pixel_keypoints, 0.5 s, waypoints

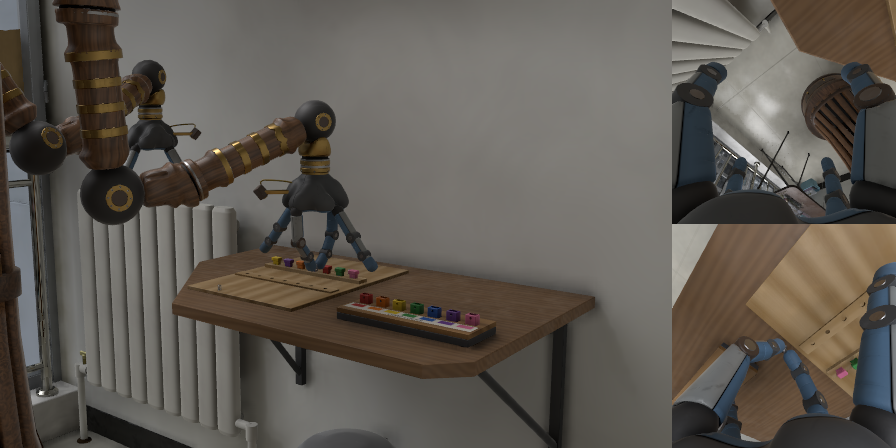R -41 76 1627, 0 99 17, 62 -14 77, 5, tips 0 -12 179, 140 0 163, 0 13 178, -140 0 163. L -454 -79 2001, 0 99 17, 88 8 -47, 195, tips 0 110 179, 110 0 179, 0 -110 179, -110 0 179. Camera 432, 0 -99 -17

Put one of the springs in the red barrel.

R520478450516571452522568450t500502499i501500500m500497499r499500500 L316379500
